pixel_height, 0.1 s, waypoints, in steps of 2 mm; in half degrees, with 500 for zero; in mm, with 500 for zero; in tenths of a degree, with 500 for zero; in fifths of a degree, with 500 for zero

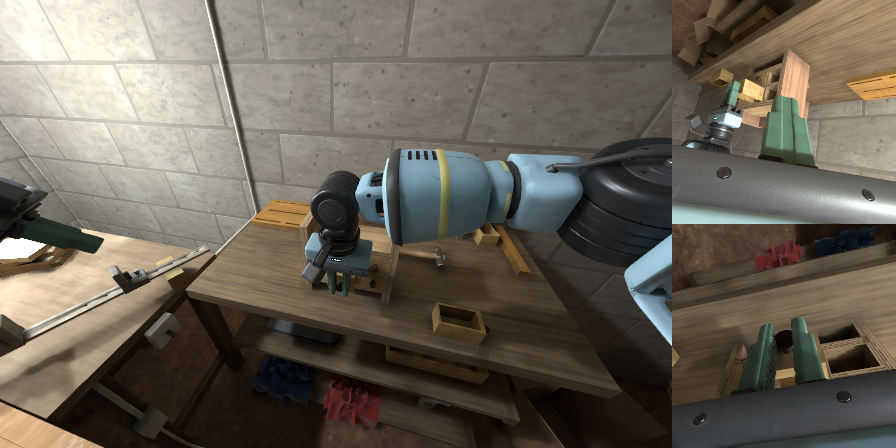R 7 368 303, 1 100 4, -97 1 23, 15. L -380 221 268, 65 71 27, -38 0 92, 0. Base. Head -1 35. Camera 1327, 0 57 82, 100 0 0

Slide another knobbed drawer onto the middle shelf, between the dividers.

R339286479502499499497 L089243553 B500500500 E501500
